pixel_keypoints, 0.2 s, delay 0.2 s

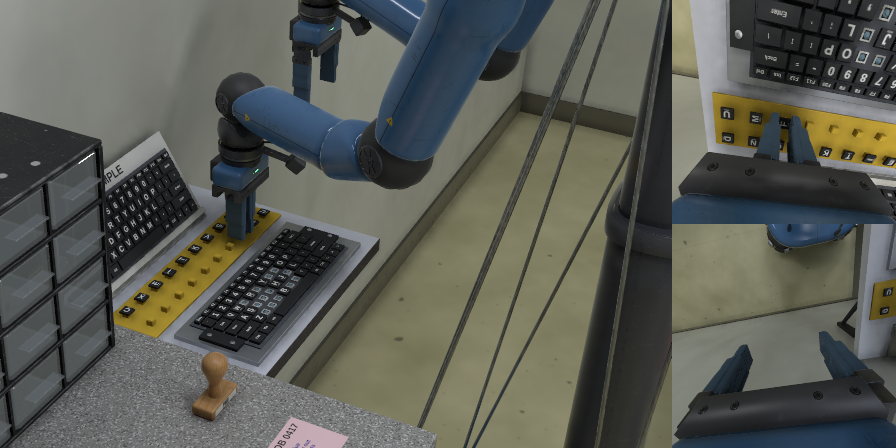R -36 -241 1941, -5 85 52, -42 45 -79, 94. L -150 5 1759, -5 85 52, -42 45 -79, 16. Base. Camera 952, 5 -85 -52

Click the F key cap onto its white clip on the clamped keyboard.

R481194500 L406398493401506494410492493 B500500500
